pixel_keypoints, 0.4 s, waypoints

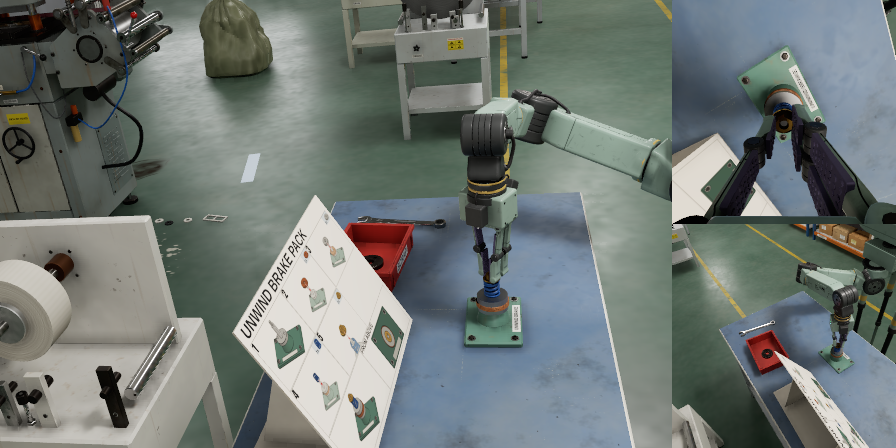R 271 74 1378, 13 89 44, 75 20 -63, 17. Base. Camera 830, -13 -89 -44

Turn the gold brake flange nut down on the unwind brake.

R650470500648557500658567500 B500500500
